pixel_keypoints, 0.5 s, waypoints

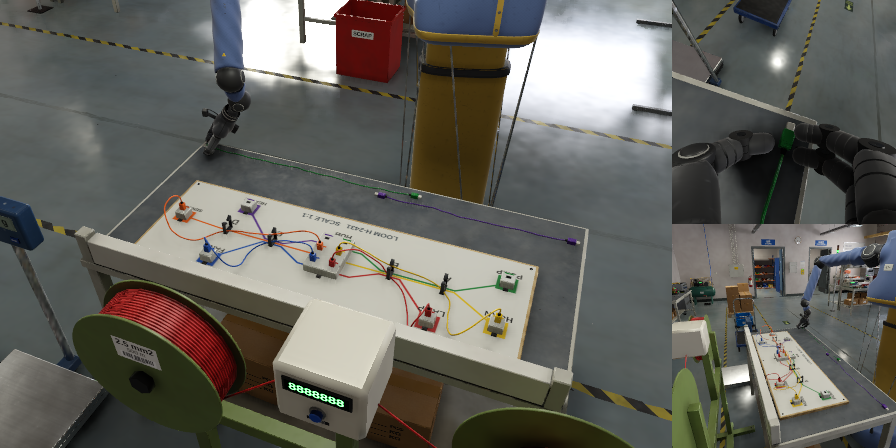R -458 -283 2153, -53 48 70, 16 -75 64, 21, tips 0 -23 159, 15 21 160, -15 22 160. Base. Camera 1184, 0 -76 -64

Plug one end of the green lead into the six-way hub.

R386354500372390499376376502t500500501i500500500m500500500 B500500500
